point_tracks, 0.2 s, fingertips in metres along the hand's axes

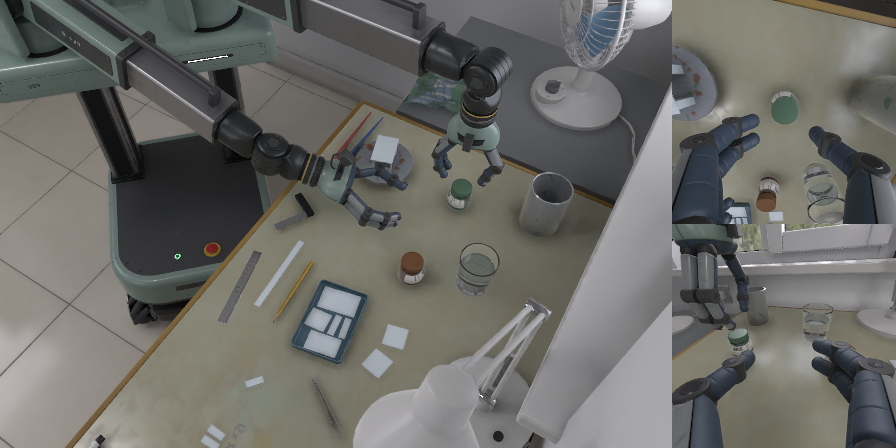R 109 -42 1170, 93 35 7, -25 79 -57, 62, tips 0 -41 145, 12 39 146, -12 39 146. L 241 -96 1194, 1 58 81, 91 33 -25, 54, tips 0 36 146, 12 -35 147, -12 -35 147. Camera 1018, -1 -58 -81
0: (333.2, 177.5, 1.161)
1: (398.4, 183.7, 1.193)
2: (389.6, 217.9, 1.147)
3 thumb: (0.000, -0.041, 0.145)
4 index: (0.012, 0.039, 0.146)
5 middle: (-0.012, 0.039, 0.146)
10: (473.6, 127.1, 1.097)
11: (482.1, 178.4, 1.185)
12: (444.3, 166.1, 1.204)
13 thumb: (0.000, 0.036, 0.146)
14 index: (0.012, -0.035, 0.147)
15 middle: (-0.012, -0.035, 0.147)

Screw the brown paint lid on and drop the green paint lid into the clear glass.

0: (333.2, 181.4, 1.155)
1: (395.3, 176.7, 1.202)
2: (396.0, 211.9, 1.154)
4 index: (0.012, 0.038, 0.146)
10: (475.6, 124.0, 1.102)
11: (483.9, 175.2, 1.190)
12: (446.2, 163.2, 1.208)
14 index: (0.012, -0.034, 0.147)
